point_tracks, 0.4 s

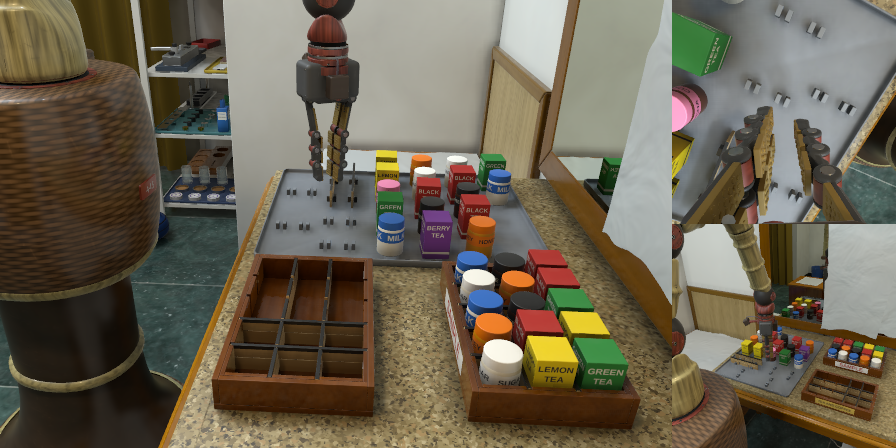R -16 -96 996, -2 90 43, -91 17 -39, 18. Base. Camera 459, 2 -90 -44
0: (326.5, 96.6, 0.944)
1: (335.6, 165.2, 1.004)
2: (315.3, 168.1, 0.989)
base: (0.000, 0.000, 0.000)

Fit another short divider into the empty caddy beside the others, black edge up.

0: (331.1, 83.0, 1.035)
1: (340.3, 147.5, 1.090)
2: (320.0, 148.0, 1.085)
